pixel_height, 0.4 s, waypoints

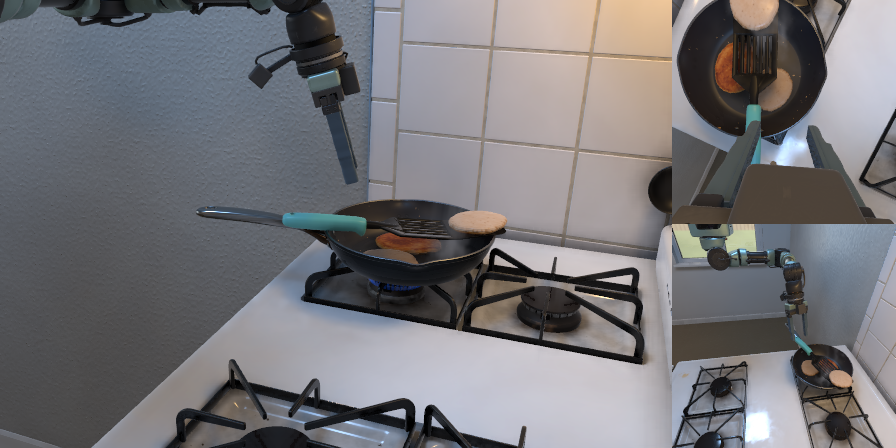R 20 262 891, 27 96 1, -1 1 -100, 51. Camera 466, 0 36 93, 100 -1 0

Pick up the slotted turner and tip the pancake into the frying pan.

R351190152499487491500
